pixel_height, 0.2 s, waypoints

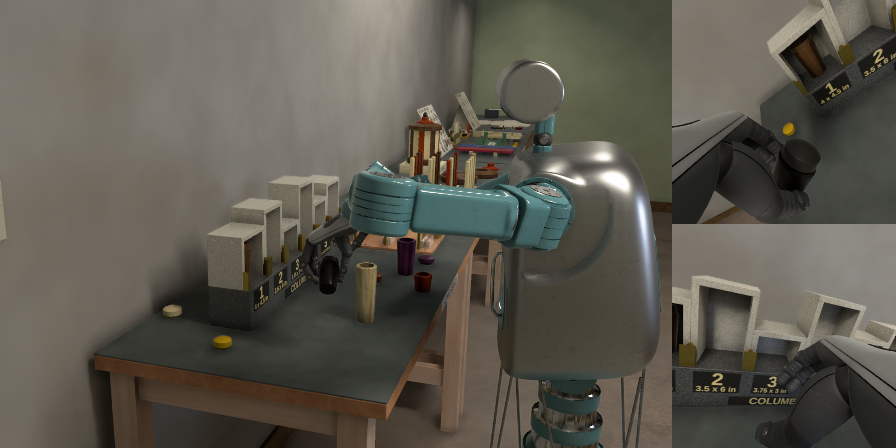R 22 467 1662, -52 83 -19, -65 -24 72, 49, tips 15 15 125, 21 79 126, 4 78 125. L -11 455 1363, 3 100 2, 100 -3 -9, 31, tips 16 -22 124, 21 -68 125, 4 -69 125. Base. Camera 612, 0 25 97, 100 -1 0

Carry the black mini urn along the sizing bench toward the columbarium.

R343240145512490489499t500500500i500499500m500499500 L335262176511500498485t501480495i500513496m501507498 B500500500
